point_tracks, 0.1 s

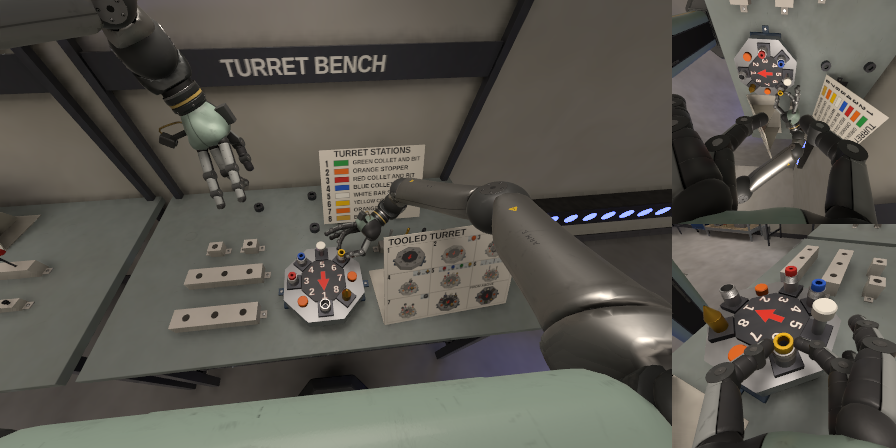R 27 88 747, -73 68 1, -58 -64 51, 21, tips 0 -20 144, 23 78 145, 0 18 146, -23 79 145. L -199 -114 492, 32 60 73, -7 -76 65, 36, tips 0 27 145, 23 -102 129, 0 -26 146, -23 -103 129. Base. Head -5 50. Camera 749, 0 -64 -77
0: (369.5, 225.0, 0.745)
1: (346.7, 253.8, 0.737)
2: (339.3, 245.2, 0.757)
3: (0.000, -0.020, 0.144)
4: (0.023, 0.078, 0.145)
5: (0.000, 0.018, 0.146)
6: (-0.023, 0.079, 0.145)
10: (203.0, 119.9, 0.404)
11: (246.6, 163.7, 0.510)
12: (241.6, 179.1, 0.474)
13: (0.000, 0.027, 0.145)
14: (0.023, -0.102, 0.129)
15: (0.000, -0.026, 0.146)
16: (-0.023, -0.103, 0.129)
base: (0.000, 0.000, 0.000)
head: (-0.086, 0.872)

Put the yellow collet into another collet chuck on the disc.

0: (369.5, 225.1, 0.745)
1: (347.0, 254.1, 0.736)
2: (339.1, 245.0, 0.758)
3: (0.000, -0.022, 0.144)
5: (0.000, 0.020, 0.146)
13: (0.000, 0.028, 0.145)
head: (-0.084, 0.872)
